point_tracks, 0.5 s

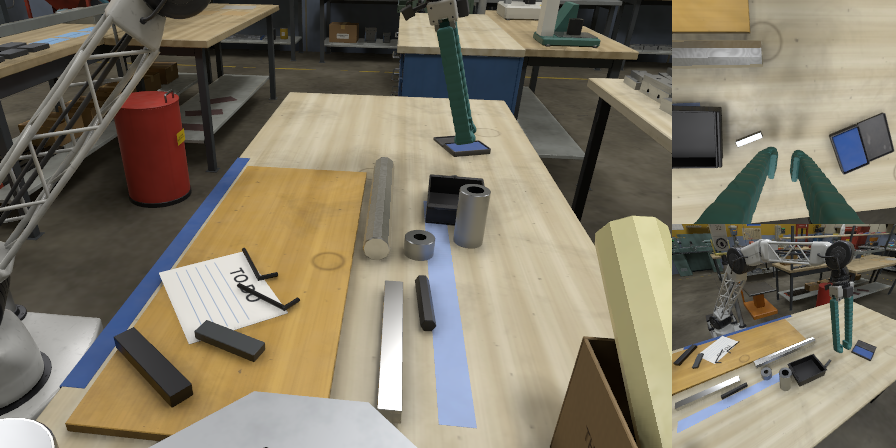R 308 -225 1246, 28 81 51, 25 -58 78, 23. Camera 1379, 1 -88 -48
0: (455.4, 81.4, 1.185)
1: (463.0, 133.0, 1.229)
2: (464.1, 125.1, 1.263)

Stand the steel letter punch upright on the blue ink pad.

0: (463.9, 90.7, 1.159)
1: (459.4, 143.1, 1.215)
2: (466.7, 135.0, 1.242)
